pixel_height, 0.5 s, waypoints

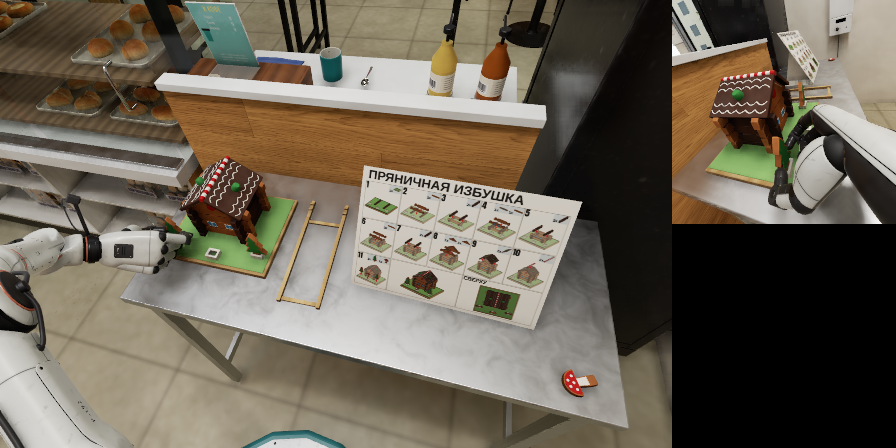R -502 788 594, 21 69 69, 96 0 -28, 22, tips 23 36 154, 24 97 156, 9 63 91, -14 60 82, -31 58 74. Base. Camera 837, -7 80 60, 100 9 0

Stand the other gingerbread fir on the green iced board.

R176232049500500500502t500499500i500501500m500501500r500500500l500500500 B500500500
